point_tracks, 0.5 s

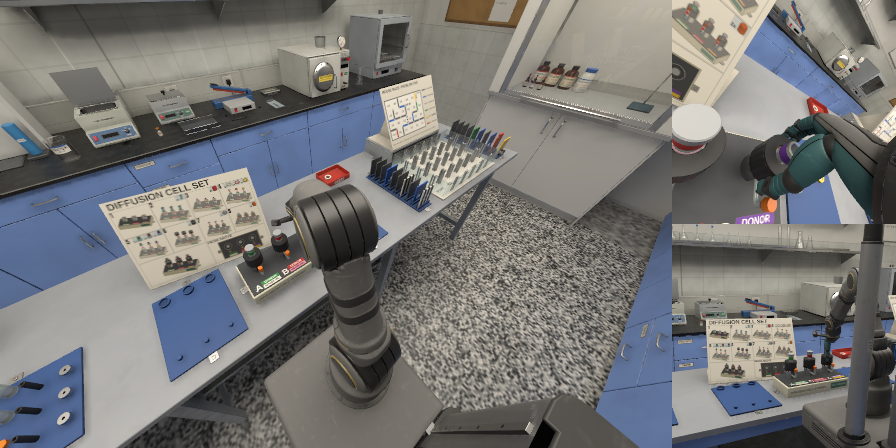R -114 9 778, -1 69 72, -10 -72 69, 60, tips 12 3 105, 18 75 106, 3 75 105. Base. Camera 697, 0 -68 -73
0: (298.4, 199.0, 0.692)
1: (302.2, 234.3, 0.751)
2: (302.1, 217.7, 0.806)
3: (0.012, 0.003, 0.105)
4: (0.018, 0.075, 0.106)
5: (0.003, 0.075, 0.105)
base: (0.000, 0.000, 0.000)

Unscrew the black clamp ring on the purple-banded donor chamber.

0: (298.0, 198.0, 0.690)
1: (291.8, 229.1, 0.763)
2: (312.3, 219.9, 0.793)
3: (0.013, 0.003, 0.105)
4: (0.017, 0.076, 0.106)
